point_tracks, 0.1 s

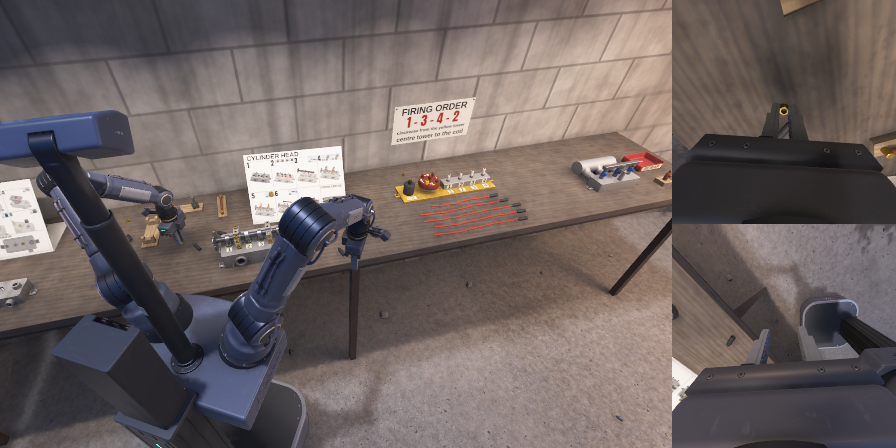R 66 119 1125, 2 74 68, -27 65 -70, 40. L -633 65 1404, 2 73 68, 18 -67 72, 12. Base. Camera 1037, -2 -73 -68
0: (356.2, 233.3, 1.044)
1: (357.4, 253.2, 1.146)
2: (353.1, 266.6, 1.104)
10: (168.9, 217.0, 1.323)
11: (181.0, 236.3, 1.416)
12: (177.0, 241.9, 1.393)
base: (0.000, 0.000, 0.000)

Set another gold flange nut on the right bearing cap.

0: (356.2, 233.3, 1.044)
1: (357.3, 253.1, 1.146)
2: (353.0, 266.5, 1.104)
10: (168.7, 216.2, 1.321)
11: (180.1, 236.6, 1.410)
12: (177.6, 240.1, 1.395)
base: (0.000, 0.000, 0.001)
